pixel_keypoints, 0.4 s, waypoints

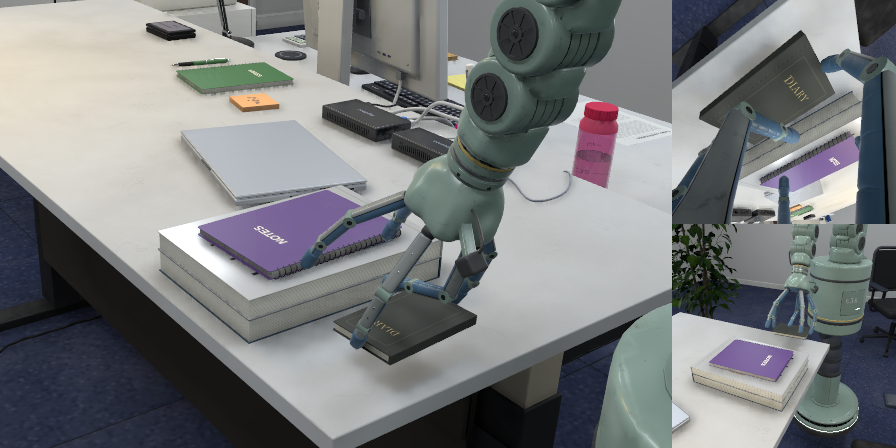R 62 81 975, -33 67 66, -58 -70 42, 134, tips 0 20 176, 69 -22 193, 59 81 191, -59 81 192, -69 -22 193. Camera 547, 4 -91 -41

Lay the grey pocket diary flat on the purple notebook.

R575422530574615530493467526t500500500i487505501m500500500r500500500l514505501
